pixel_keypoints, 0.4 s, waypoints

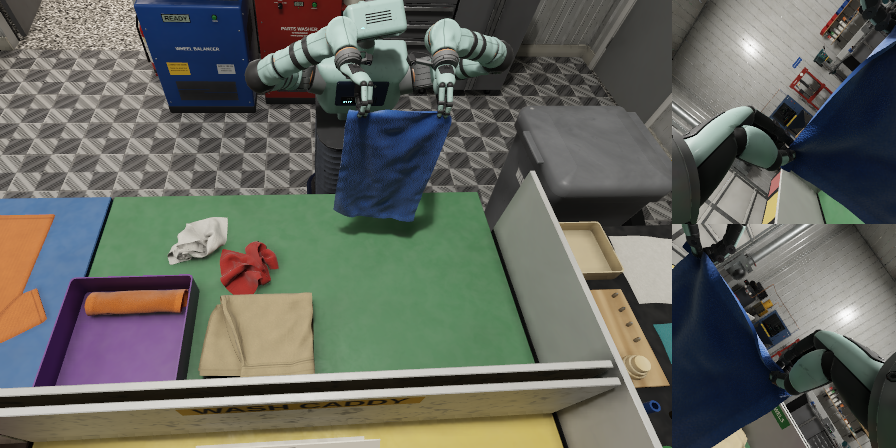R 61 -265 966, -1 94 34, 38 31 -87, 3, tips 16 33 103, 17 49 105, 3 49 104. L 255 -269 983, 0 94 34, -1 -34 94, 0, tips 10 -34 103, 18 -46 104, 3 -47 105. Base. Camera 1953, 5 -58 -81

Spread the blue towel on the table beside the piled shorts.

R526253499523333497526333503t498505498i501496499m500499499 L608255500603333497604334504t503492497i499504498m500502499 B500500500
